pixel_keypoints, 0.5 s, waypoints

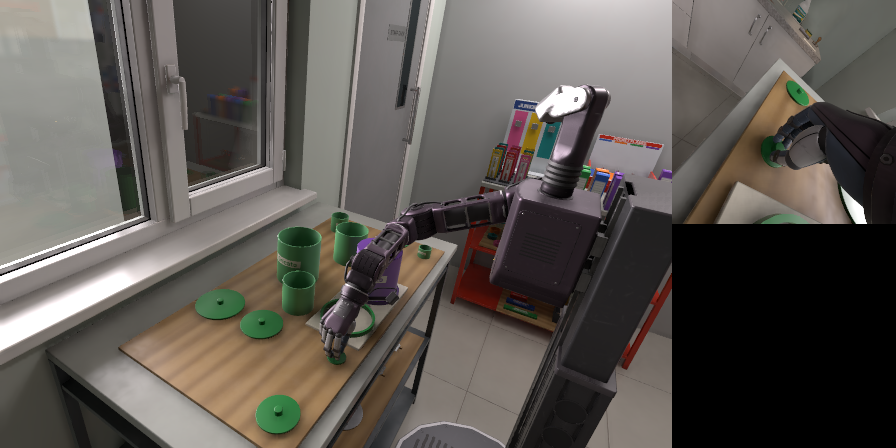R 5 284 875, -13 92 38, -58 24 -78, 10, tips 13 28 105, 20 50 106, 5 51 106, -9 34 56, -18 33 50. Base. Camera 667, 9 -90 -43

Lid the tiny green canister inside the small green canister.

R509611492504676488499683497t501514495i499494498m500491496r500500497l501500498 B500500500
